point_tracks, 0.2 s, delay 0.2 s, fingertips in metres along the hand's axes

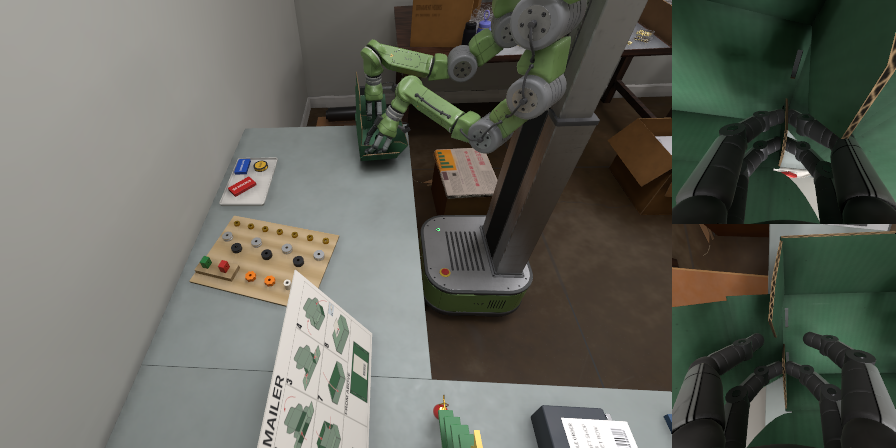R 151 -432 1476, 7 67 74, 3 74 -68, 43, tips 18 -29 146, 18 30 147, -18 7 145, -18 -7 145. L 130 -270 1343, -43 67 60, 19 72 -67, 0, tips 18 8 145, 18 -4 145, -18 -8 146, -18 4 146. Base. Camera 852, -8 -68 -73
0: (372.5, 88.4, 1.388)
1: (371.6, 112.2, 1.497)
2: (373.0, 120.6, 1.455)
3 thumb: (0.018, -0.029, 0.146)
4 index: (0.018, 0.030, 0.147)
5 middle: (-0.018, 0.007, 0.145)
6 ring: (-0.018, -0.007, 0.145)
10: (387.2, 122.7, 1.271)
11: (371.0, 151.5, 1.336)
12: (369.6, 148.3, 1.350)
13 thumb: (0.018, 0.008, 0.145)
14 index: (0.018, -0.004, 0.145)
15 middle: (-0.018, -0.008, 0.146)
16 ring: (-0.018, 0.004, 0.146)
base: (0.000, 0.000, 0.000)

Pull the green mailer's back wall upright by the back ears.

0: (372.0, 95.9, 1.359)
1: (371.8, 119.6, 1.469)
2: (372.8, 128.5, 1.425)
3 thumb: (0.018, -0.031, 0.147)
5 middle: (-0.018, -0.004, 0.141)
6 ring: (-0.018, 0.004, 0.140)
10: (385.3, 131.0, 1.239)
11: (368.4, 159.7, 1.305)
12: (367.2, 156.3, 1.319)
13 thumb: (0.019, -0.020, 0.127)
14 index: (0.018, 0.035, 0.114)
15 middle: (-0.018, 0.035, 0.111)
16 ring: (-0.018, -0.040, 0.107)
